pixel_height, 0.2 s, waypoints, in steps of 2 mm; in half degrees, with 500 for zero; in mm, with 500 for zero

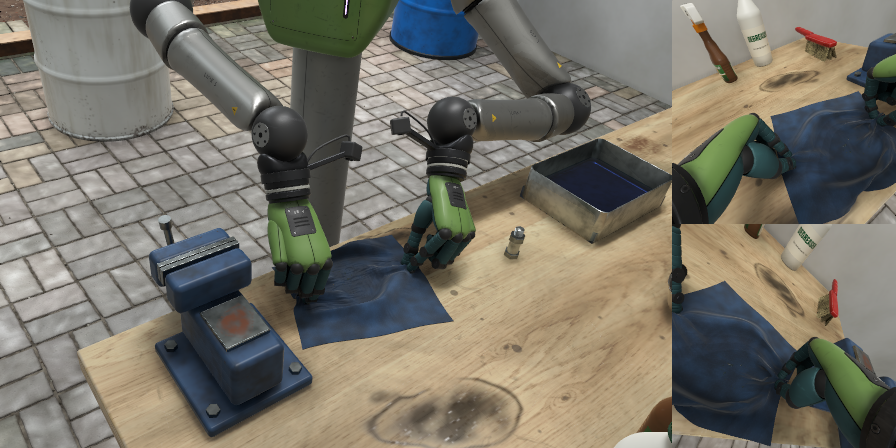R 9 604 611, -5 100 -2, 41 0 -91, 0, tips 15 39 123, 16 55 124, 6 45 63, -10 43 56, -22 42 51. L 170 602 686, -37 91 -17, -40 0 92, 0, tips 17 -35 126, 17 -50 125, 6 -44 74, -10 -40 66, -22 -39 59. Camera 1518, 5 62 79, 100 -9 0

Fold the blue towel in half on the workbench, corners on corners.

R303292457500500500500t501512495i502488495m500500501r500500500l500500500 L413263458500499500501t500483494i503514494m500500497r500500498l501500498
